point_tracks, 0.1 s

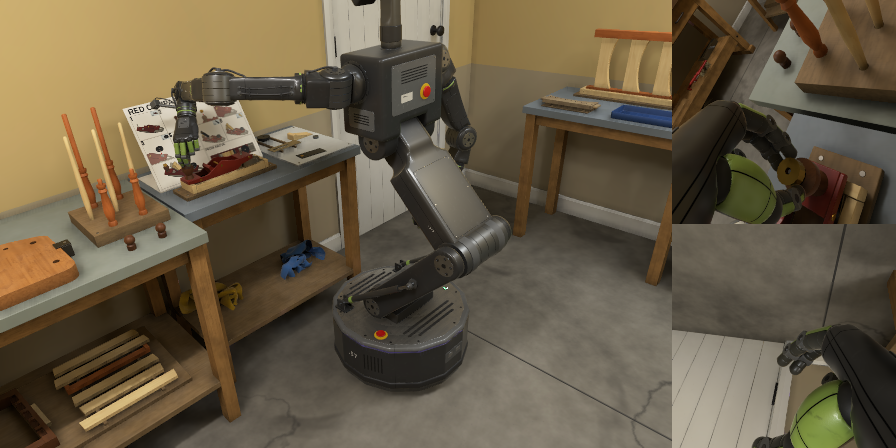R 370 -56 2170, -12 -50 86, -13 86 49, 70, tips 15 5 124, 24 89 125, 6 90 126, -10 40 66, -22 39 60. L -482 -204 1638, 7 88 47, -4 -46 88, 21, tips 15 -29 124, 24 -68 125, 6 -64 125, -10 -40 66, -22 -39 60. Base. Camera 1443, -7 -88 -48
0: (429.2, 224.0, 2.067)
1: (423.8, 200.5, 2.148)
2: (419.2, 218.9, 2.192)
3: (0.015, 0.005, 0.124)
4: (0.024, 0.089, 0.125)
5: (0.006, 0.090, 0.126)
6: (-0.010, 0.040, 0.066)
7: (-0.022, 0.039, 0.060)
10: (177.6, 123.7, 1.582)
11: (187.2, 157.6, 1.656)
12: (184.3, 162.1, 1.620)
13: (0.015, -0.029, 0.124)
14: (0.024, -0.068, 0.125)
15: (0.006, -0.064, 0.125)
16: (-0.010, -0.040, 0.066)
17: (-0.022, -0.039, 0.060)
base: (0.000, 0.000, 0.000)

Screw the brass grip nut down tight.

0: (429.3, 224.0, 2.067)
1: (423.8, 200.5, 2.148)
2: (419.2, 218.9, 2.192)
3: (0.015, 0.004, 0.125)
4: (0.024, 0.089, 0.126)
7: (-0.021, 0.039, 0.060)
10: (177.4, 123.4, 1.581)
11: (187.6, 158.1, 1.648)
12: (183.2, 161.1, 1.626)
13: (0.016, -0.034, 0.123)
14: (0.024, -0.066, 0.125)
15: (0.006, -0.061, 0.124)
16: (-0.010, -0.040, 0.065)
17: (-0.022, -0.039, 0.059)
